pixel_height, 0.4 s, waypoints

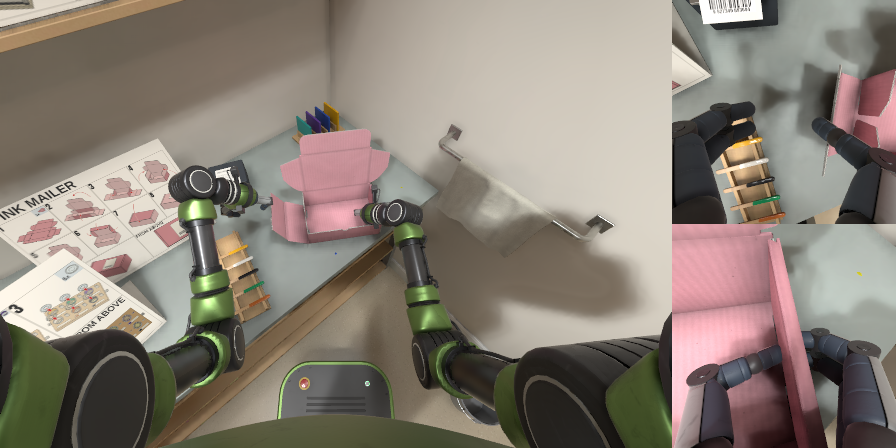R 127 788 552, 8 75 66, 99 -14 4, 2, tips 0 -8 125, 12 11 130, -12 11 130. L -255 680 475, -6 94 32, 99 0 17, 58, tips 0 38 136, 12 -37 137, -12 -37 137. Base. Head 0 58. Camera 800, 0 85 53, 100 0 0

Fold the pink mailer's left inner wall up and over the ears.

R371209009500500500498t500511493i500484489m500483490 L267215075490500496500t500500500i500500500m500500500 B500500500
